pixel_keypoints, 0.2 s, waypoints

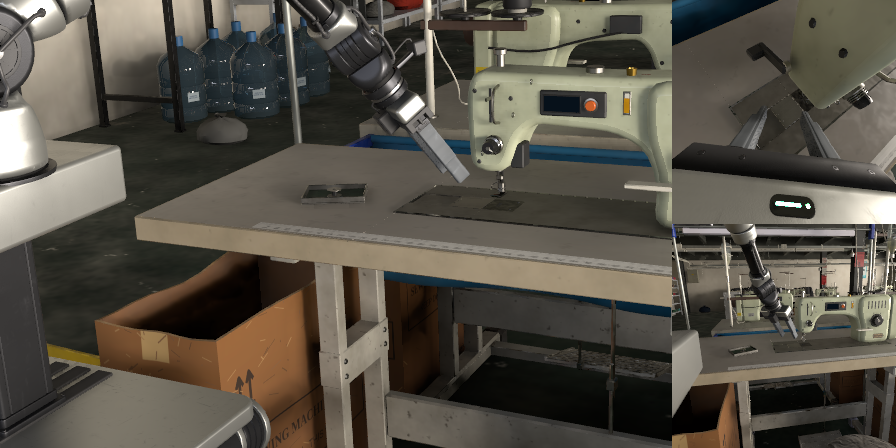R 193 -93 1870, 61 69 39, 28 27 -92, 62. Camera 1299, -6 -95 -30

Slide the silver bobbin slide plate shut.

R547310493577378503604400483
